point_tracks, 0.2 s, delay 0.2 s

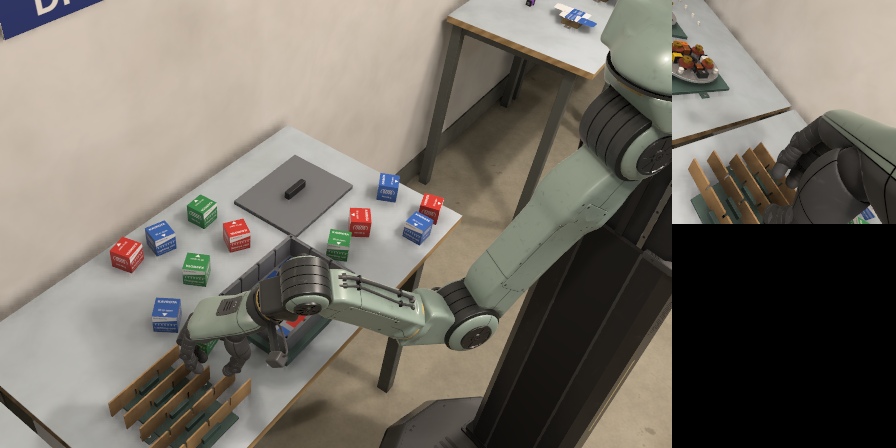R -200 232 1168, -15 70 70, -97 -25 4, 29, tips 20 33 148, 31 81 150, 8 81 150, -13 49 79. Base. Camera 1189, 9 -72 -69
0: (215.7, 319.2, 1.085)
1: (227.9, 367.2, 1.167)
2: (199.3, 359.6, 1.169)
3: (0.020, 0.033, 0.148)
4: (0.031, 0.081, 0.150)
5: (0.008, 0.081, 0.150)
6: (-0.013, 0.049, 0.079)
base: (0.000, 0.000, 0.000)

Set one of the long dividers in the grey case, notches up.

0: (214.4, 336.5, 1.112)
1: (225.6, 384.7, 1.191)
2: (198.3, 370.5, 1.202)
3: (0.019, 0.029, 0.149)
4: (0.031, 0.083, 0.150)
5: (0.008, 0.083, 0.149)
6: (-0.013, 0.048, 0.080)
